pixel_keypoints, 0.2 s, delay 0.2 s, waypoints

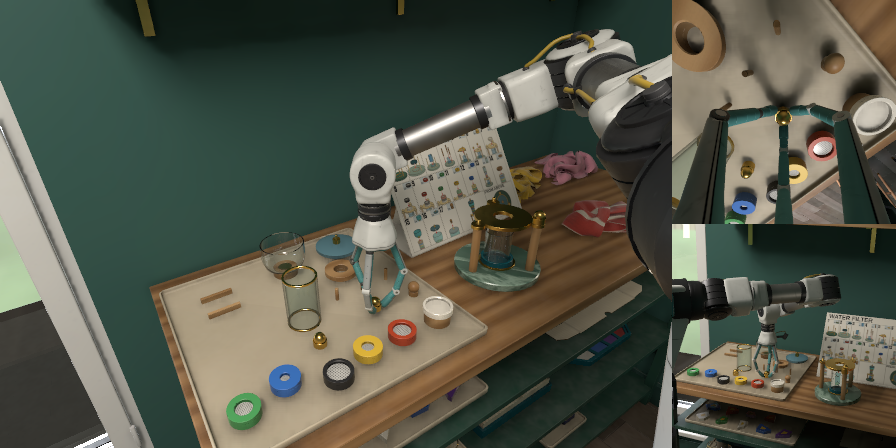R 82 162 855, 6 88 47, 64 33 -70, 22, tips 0 -18 199, 13 8 199, -16 9 199. Base. Camera 575, -6 -88 -47

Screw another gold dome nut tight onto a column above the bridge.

R565492516558566506571571524t500508498i488493496m512494495 B500500500
